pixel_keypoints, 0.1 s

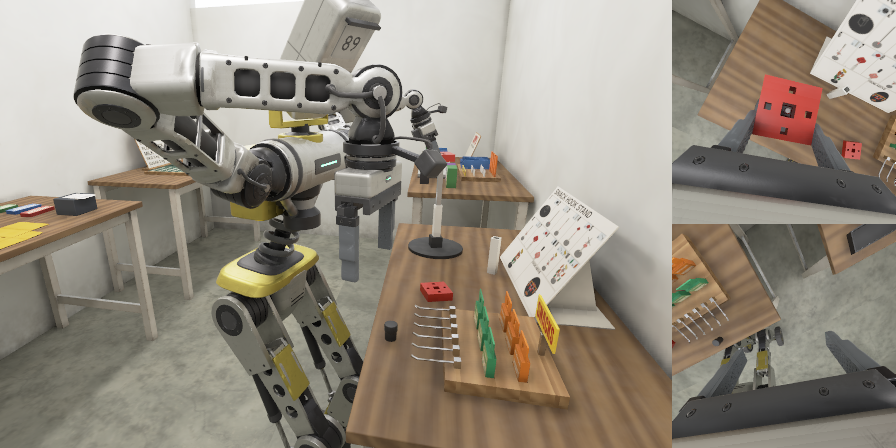R 45 41 539, 1 95 31, -46 28 -84, 110. L 347 -239 1386, 43 85 30, 3 32 -95, 72. Base. Camera 1277, -1 -95 -31

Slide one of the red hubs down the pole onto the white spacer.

R533413500 L585355503600405507594400499 B500500500
